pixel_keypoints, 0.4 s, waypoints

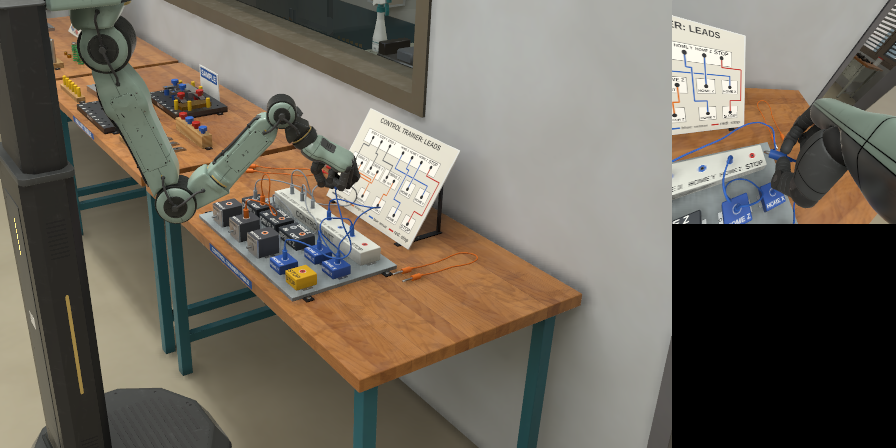R 3 -87 2109, 4 79 61, 98 9 -17, 0, tips 23 42 129, 25 66 131, 8 54 76, -13 52 67. Base. Camera 1078, 1 -90 -44

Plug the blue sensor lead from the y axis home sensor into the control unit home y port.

R499382510496444505504444507t502511495i502489494m500500501r500499500 B500500500
